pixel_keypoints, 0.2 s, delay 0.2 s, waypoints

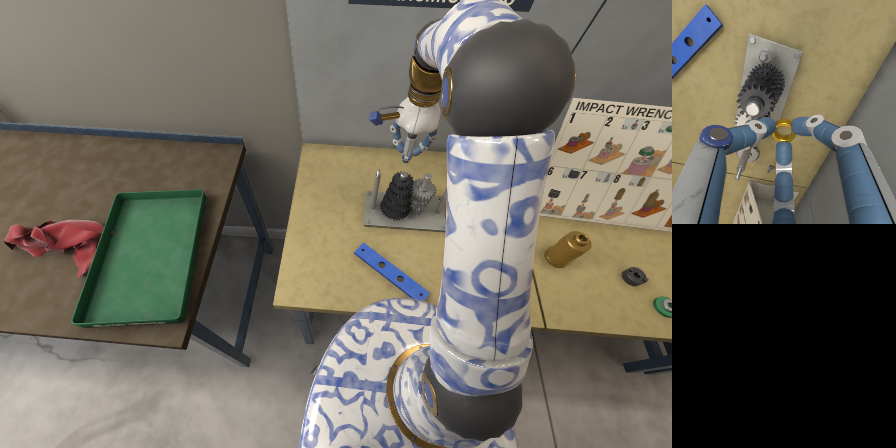R 166 -166 757, 0 50 86, 31 -82 48, 20, tips 0 -18 146, 15 8 146, -15 9 146. Base. Camera 1454, 0 -51 -86

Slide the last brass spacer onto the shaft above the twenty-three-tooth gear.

R607354473591420481593408472t500508496i490494494m511494494 B500500500
